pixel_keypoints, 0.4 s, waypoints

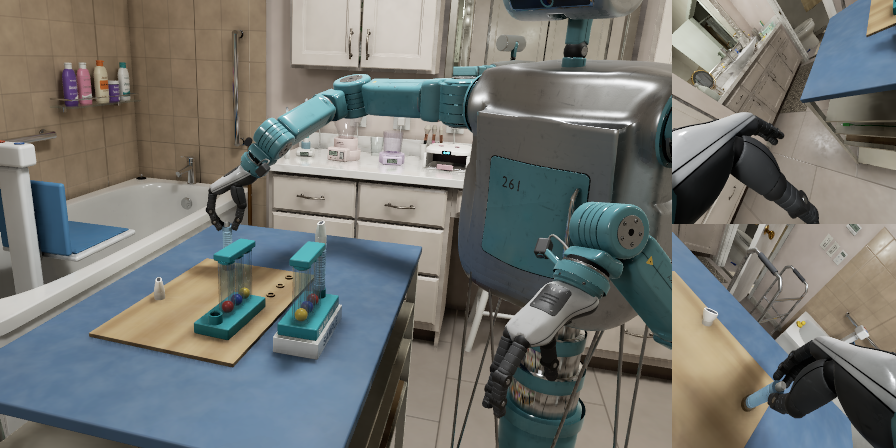R -244 0 1234, -3 95 30, -98 -8 16, 17, tips 15 30 124, 24 63 125, 6 63 125. L 236 204 691, -4 96 29, 81 -14 56, 96, tips 15 12 123, 21 -106 124, 4 -106 125. Base. Camera 1267, 4 -96 -29

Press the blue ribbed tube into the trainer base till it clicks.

R390422502396501503387500501t501506498i499497499m500497499 L699610500 B500500500
